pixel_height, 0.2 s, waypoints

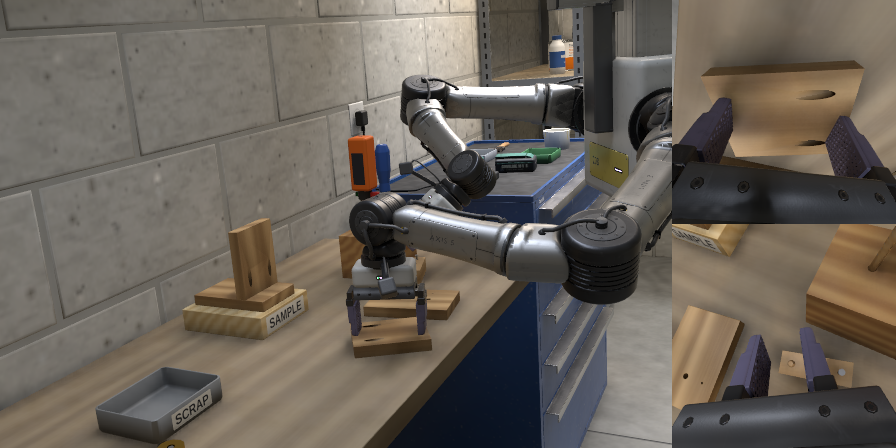R 105 381 1426, -76 64 -6, -7 0 100, 33. L 42 441 1132, 0 100 0, -98 0 20, 94. Base. Camera 471, -2 23 97, 100 10 0

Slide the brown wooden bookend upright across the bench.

R408237090500500500500 L403329019500536500501 B500500500
